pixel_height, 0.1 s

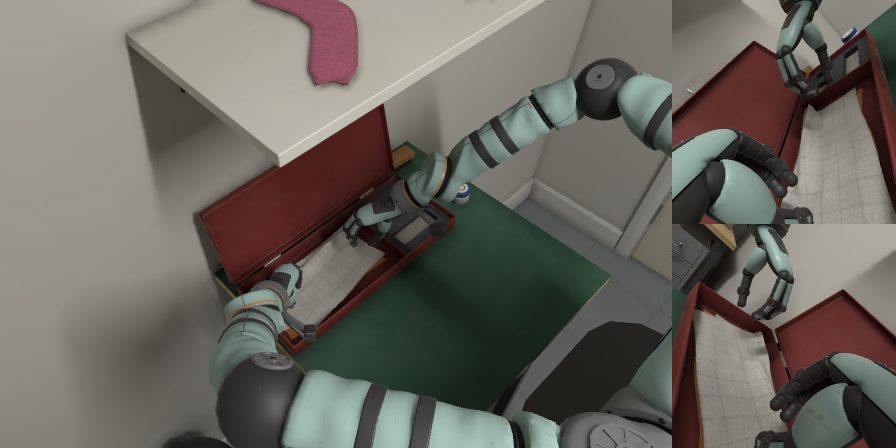R 20 844 654, -24 97 -2, -97 -24 -8, 20, tips 13 23 105, 18 56 105, 4 55 105. L -109 844 538, 4 97 25, -17 25 -95, 20, tips 13 -23 104, 18 -56 105, 3 -56 105. Base. Camera 919, -3 77 64, 100 4 0

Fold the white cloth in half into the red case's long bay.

R364242075500489497501t500499500i500500500m500500500 L294294075497511500501t500500500i500500500m500501500 B500500500
